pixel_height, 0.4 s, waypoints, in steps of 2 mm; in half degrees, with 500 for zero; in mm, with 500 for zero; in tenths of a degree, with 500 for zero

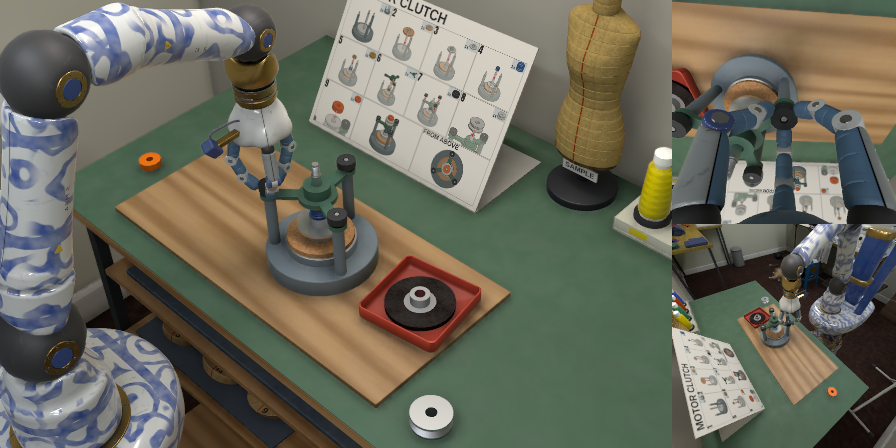R -151 915 1150, 1 100 0, -30 0 95, 23, tips 0 -19 147, 17 10 146, -17 10 147. Base. Camera 1872, -4 66 75, 100 5 0

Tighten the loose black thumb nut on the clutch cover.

R266181478501602501485t500511495i487493493m513490493 B500500500
